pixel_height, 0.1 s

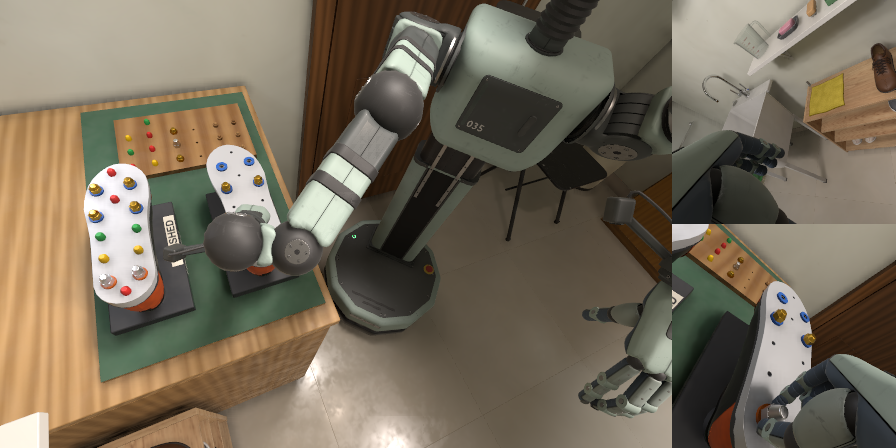R -75 547 287, 0 100 -2, 4 2 100, 4, tips 14 29 104, 14 54 105, 6 38 52, -8 36 47. L 350 358 75, 0 100 0, 38 0 92, 81, tips 13 10 103, 18 -89 104, 3 -89 105, -11 -90 102. Base. Camera 737, 13 84 52, 99 -15 0

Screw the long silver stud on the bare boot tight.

R247239190501552499496t500507498i500495499m500500500r500500500 L590352380500500500500
